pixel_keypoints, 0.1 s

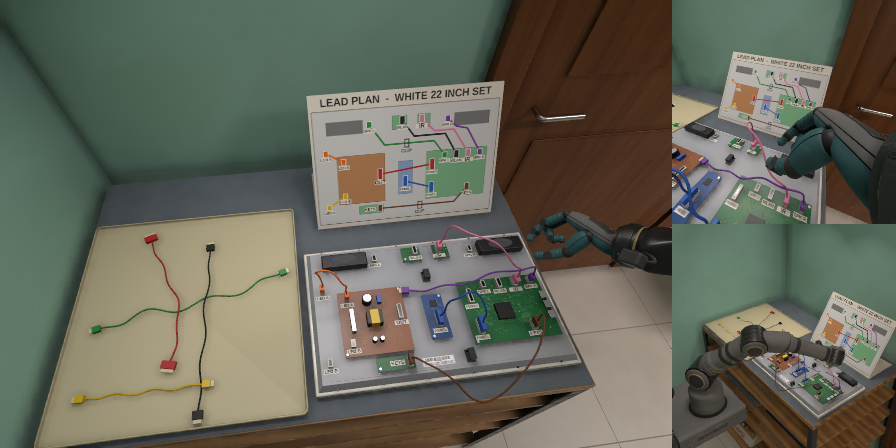R 340 37 669, -64 45 62, -9 -85 52, 11, tips 13 23 104, 13 56 105, 5 37 62. Base. Camera 1601, 0 -59 -81

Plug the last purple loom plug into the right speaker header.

R733485506662547494657519500t500500500i500500500m500500500 B500500500
